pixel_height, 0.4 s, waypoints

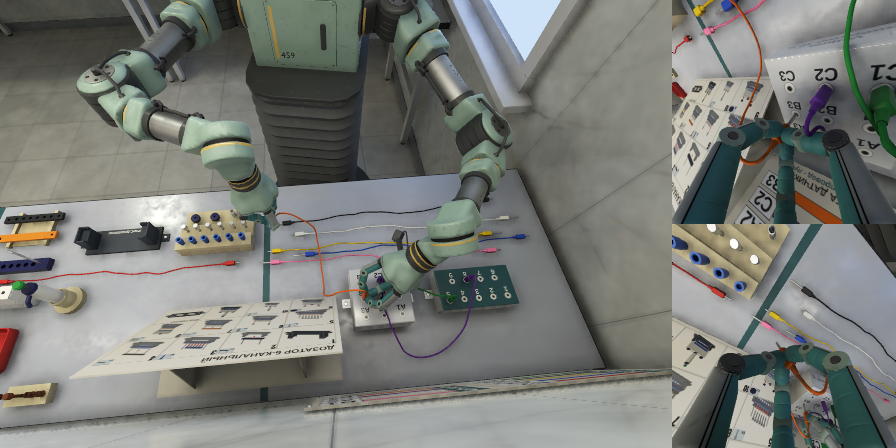R -157 607 319, 9 100 -4, 98 -8 18, 3, tips 0 -6 142, 11 3 143, -10 3 143. L 69 665 162, -56 79 -25, 72 61 32, 2, tips 0 5 141, 12 -3 143, -10 -3 144. Base. Camera 777, 0 89 45, 100 0 0

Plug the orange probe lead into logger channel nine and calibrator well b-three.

R268219170500500500509t501500500i471495479m528495481 L367295093500500500505t500491494i477510484m524510483 B500500500
